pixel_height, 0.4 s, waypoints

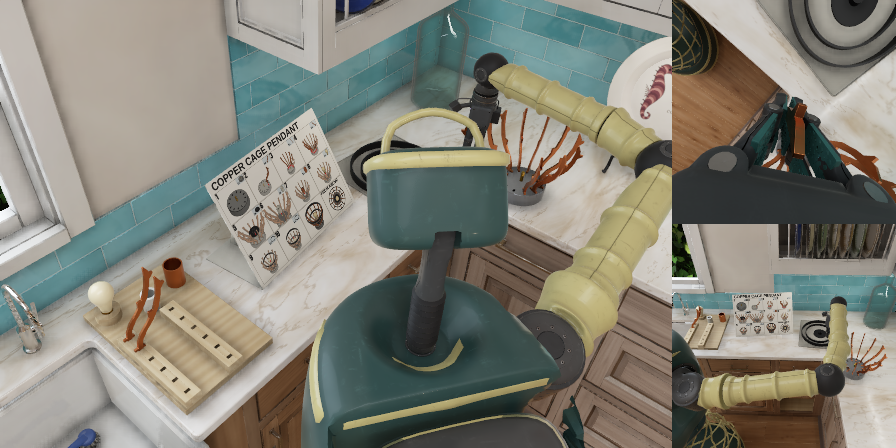R 384 952 1390, -5 100 0, 27 1 96, 5. Base. Camera 1143, 1 66 75, 100 -1 0

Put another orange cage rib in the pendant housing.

R491139181501479500495 B500500500
